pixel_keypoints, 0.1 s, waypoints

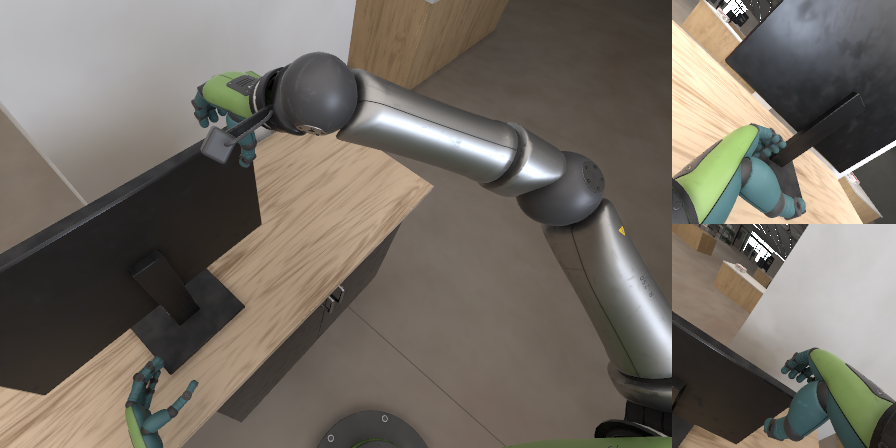R -160 -124 487, -33 35 88, -67 -74 4, 68, tips 15 5 124, 21 88 126, 4 88 125, -12 89 122, -27 90 109. L -330 306 679, 46 -70 55, 88 44 -18, 77, tips 15 -1 124, 21 -93 126, 4 -92 125, -12 -93 121, -28 -94 107. Camera 1689, 11 -55 -83

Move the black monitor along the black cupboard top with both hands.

R394284501411407501369337501t500499500i500499500m500500500r500500500l500501500 L292817500359744498319705500t500500500i500500500m500500500r500500500
